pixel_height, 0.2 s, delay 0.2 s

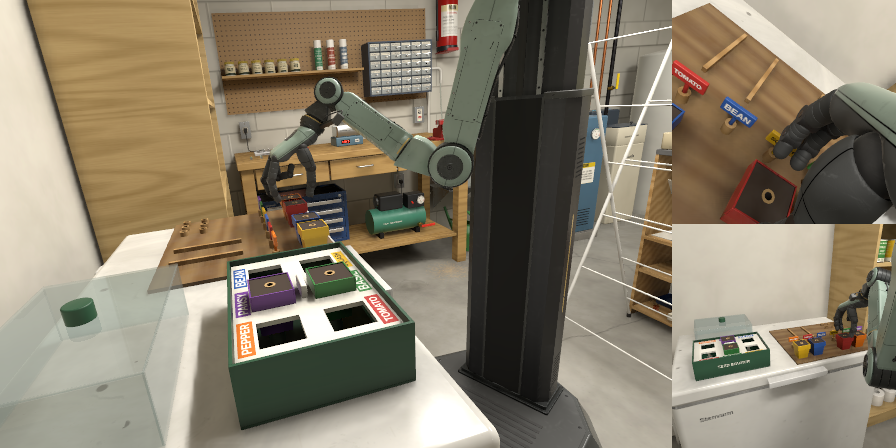R -126 204 931, 0 100 -1, -96 0 -27, 64, tips 20 15 149, 31 97 150, 8 98 150, -14 49 80. Base. Camera 297, -2 30 95, 100 8 0

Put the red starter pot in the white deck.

R293201070500500500489t500505500i500495500m500494499r500500500 B500500500
